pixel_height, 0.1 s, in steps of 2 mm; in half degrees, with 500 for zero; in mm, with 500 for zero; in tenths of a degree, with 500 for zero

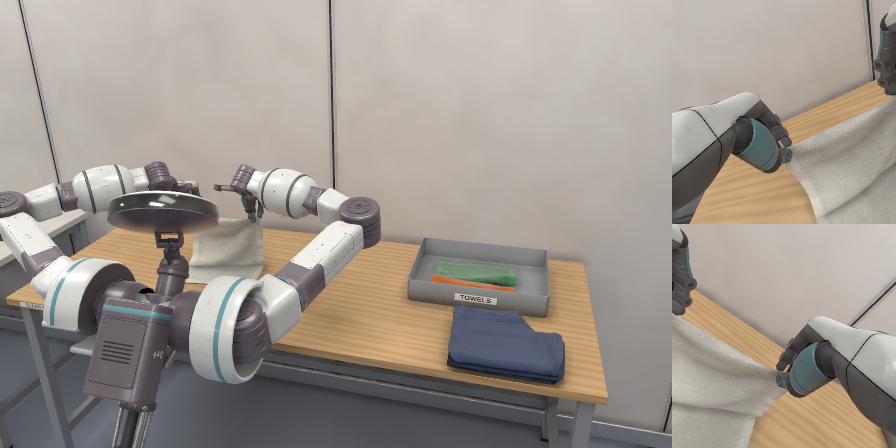R -307 793 1926, -3 97 22, 16 -22 96, 2, tips 22 48 152, 30 70 154, 6 70 154. L -527 791 1965, 11 97 21, -16 23 -96, 0, tips 23 -49 151, 30 -70 154, 6 -70 154. Base. Camera 1799, -1 40 92, 100 2 0

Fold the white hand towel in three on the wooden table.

R253211511503500500498t500508497i499493497m500497499 L193208512501500500499t500491497i500508497m500504498 B500500500
